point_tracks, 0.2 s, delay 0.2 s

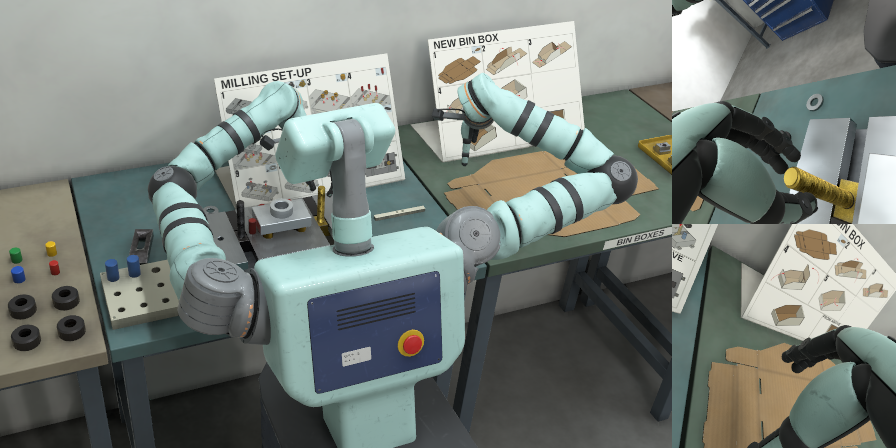R 279 -158 1788, -4 80 60, 26 -57 78, 81, tips 12 -11 103, 20 89 104, 6 89 105. L -29 -75 1772, -3 80 60, -95 -22 24, 26, tips 12 -20 104, 20 -58 105, 5 -59 105. Base. Camera 1135, 4 -80 -60
0: (475.3, 97.9, 1.716)
1: (463.7, 160.5, 1.749)
2: (470.2, 136.5, 1.827)
3: (0.012, -0.011, 0.103)
4: (0.020, 0.089, 0.104)
5: (0.006, 0.089, 0.105)
10: (322.4, 137.7, 1.701)
11: (310.7, 184.9, 1.778)
12: (331.5, 189.5, 1.767)
13: (0.012, -0.020, 0.104)
14: (0.020, -0.058, 0.105)
15: (0.005, -0.059, 0.105)
base: (0.000, 0.000, 0.000)

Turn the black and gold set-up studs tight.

0: (464.2, 98.9, 1.712)
1: (455.5, 162.1, 1.745)
2: (457.3, 137.2, 1.825)
3: (0.012, -0.007, 0.104)
4: (0.020, 0.085, 0.105)
5: (0.006, 0.085, 0.105)
10: (319.2, 116.0, 1.669)
11: (306.9, 165.7, 1.744)
12: (328.9, 168.8, 1.737)
